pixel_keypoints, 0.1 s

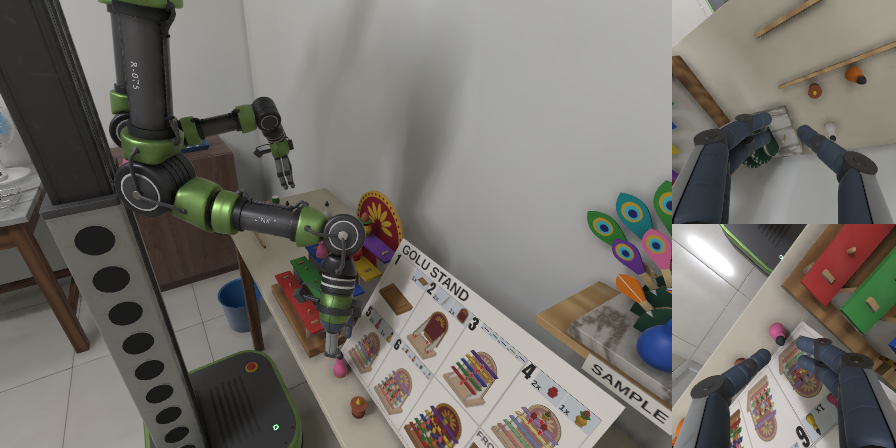R 7 234 711, 5 77 64, 27 -63 73, 28, tips 0 -23 145, 12 22 147, -12 22 147. L -153 -137 1163, 21 91 35, 2 -36 93, 28, tips 0 23 145, 12 -22 147, -12 -22 147. Base. Camera 666, -1 -86 -51

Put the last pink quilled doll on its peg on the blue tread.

R499623508498696503505661509t500500500i500500500m500500500 L443382500454434504452440496t500500500i500500500m500499500 B500500500
